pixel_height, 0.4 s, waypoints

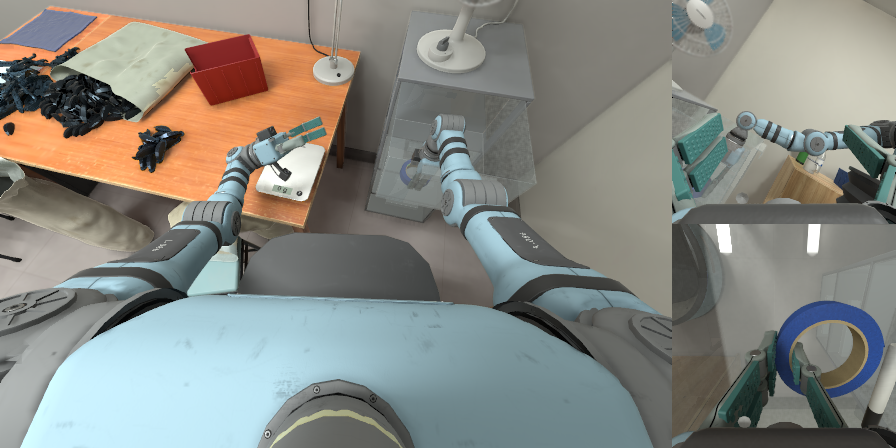R 268 635 430, -1 100 1, 23 0 97, 14. L -49 382 394, 89 -46 -1, -26 -49 -83, 120. Camera 655, 0 92 40, 100 0 0

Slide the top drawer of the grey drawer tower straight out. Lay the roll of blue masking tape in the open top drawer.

R414182018499500500528 L314131273499499501500
